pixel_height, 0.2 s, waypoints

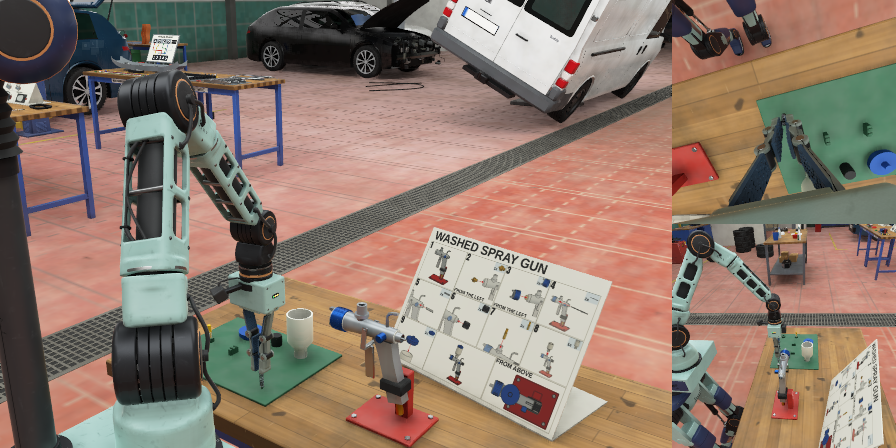R -152 681 1232, 1 100 -1, -80 1 60, 8. Base. Camera 743, 0 31 95, 100 0 0

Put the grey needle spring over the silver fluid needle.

R259351082501503500492
